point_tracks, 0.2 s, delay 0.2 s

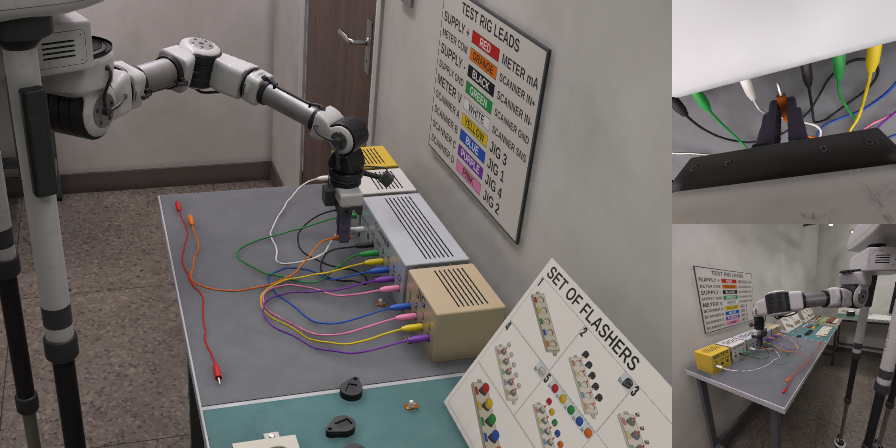R 14 23 1852, -4 88 47, 24 46 -85, 10. Base. Camera 946, 5 -88 -47
0: (344.4, 181.9, 1.795)
1: (340.0, 230.4, 1.864)
2: (343.5, 237.2, 1.839)
base: (0.000, 0.000, 0.000)

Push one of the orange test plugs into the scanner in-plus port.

0: (350.5, 183.3, 1.800)
1: (346.2, 232.8, 1.865)
2: (348.8, 237.3, 1.848)
